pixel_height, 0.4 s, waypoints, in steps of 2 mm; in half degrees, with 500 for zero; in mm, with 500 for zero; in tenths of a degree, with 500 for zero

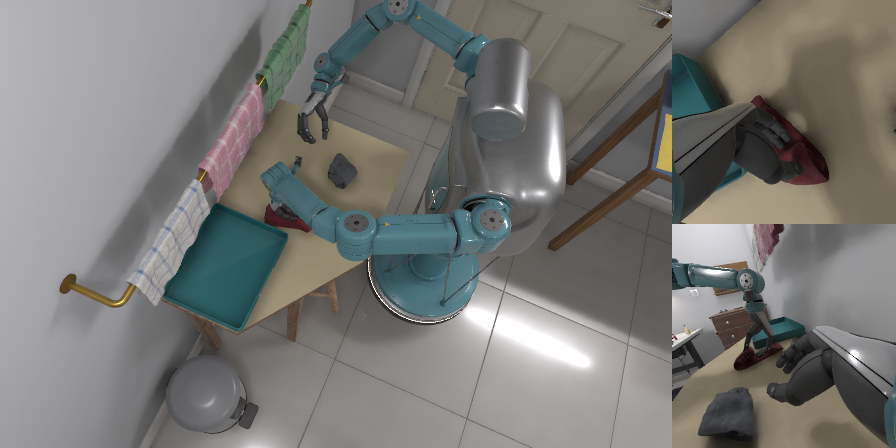R 71 1322 863, 32 55 -77, -87 -15 -47, 27, tips 15 26 124, 21 67 125, 4 68 125. L 24 1379 632, 69 71 -15, 69 -71 -15, 36, tips 15 -21 125, 21 -73 125, 4 -71 126. Base. Camera 2213, 9 91 40, 100 -10 0

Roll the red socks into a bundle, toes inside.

R317136446500500500501t500499500i500500500m500500500 L296212415507505529505t500503500i500497500m500495499
